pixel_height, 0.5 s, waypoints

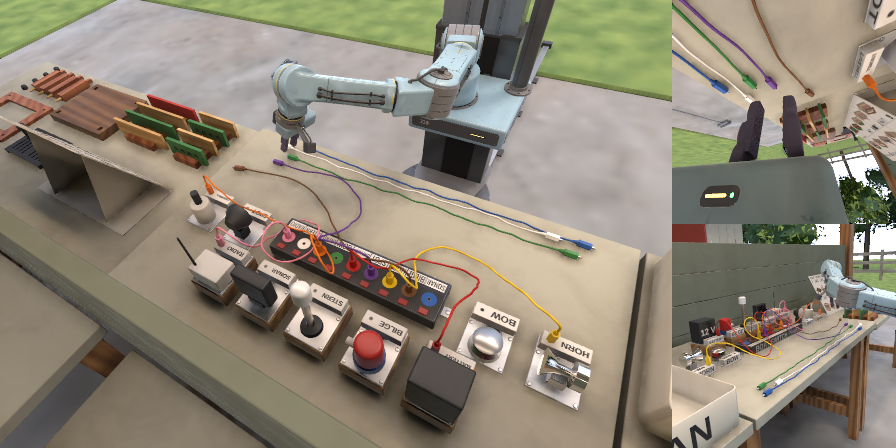R -188 637 793, -30 95 11, -65 -12 -75, 23. Camera 768, -7 77 63, 100 9 0

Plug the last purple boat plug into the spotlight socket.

R273148071523473509500
